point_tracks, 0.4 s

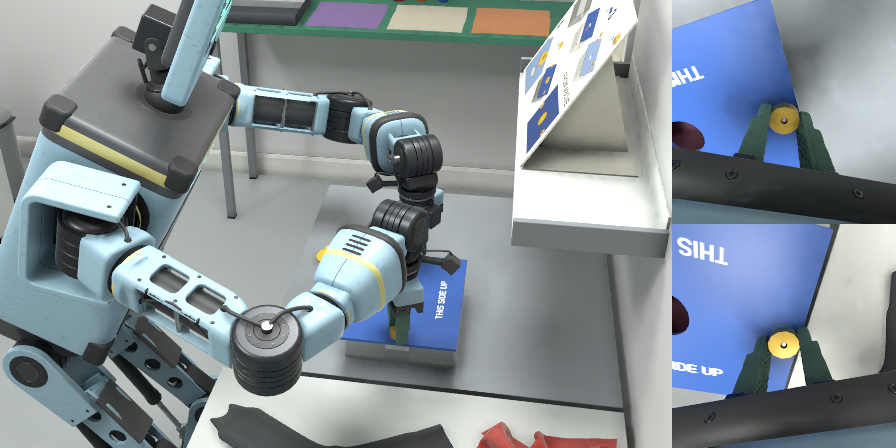R 104 178 1493, 2 85 53, 25 51 -82, 29. L 150 55 1685, 2 85 53, 64 -42 64, 27. Base. Camera 1041, -2 -84 -53
0: (398.2, 270.6, 1.429)
1: (392.7, 320.3, 1.513)
2: (401.8, 338.0, 1.473)
10: (415.7, 197.6, 1.621)
11: (421.3, 246.6, 1.700)
12: (406.8, 257.7, 1.670)
base: (0.000, 0.000, 0.000)

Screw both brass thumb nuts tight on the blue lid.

0: (398.4, 270.6, 1.429)
1: (394.1, 322.3, 1.509)
2: (400.8, 335.9, 1.478)
10: (415.6, 197.5, 1.621)
11: (417.3, 249.8, 1.691)
12: (410.8, 254.4, 1.679)
